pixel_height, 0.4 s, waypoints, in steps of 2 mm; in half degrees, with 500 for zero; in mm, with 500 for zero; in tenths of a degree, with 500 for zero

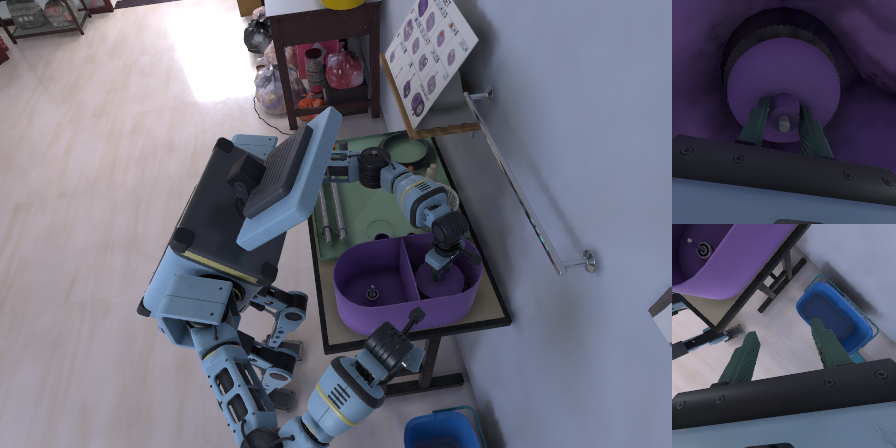R 74 992 420, 17 93 33, 89 0 -45, 60. L 222 1124 714, -1 100 -1, -76 -1 -65, 34. Base. Camera 1959, -6 77 63, 100 7 0

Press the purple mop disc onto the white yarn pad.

R399352484 L439273413500500500490 B500500500
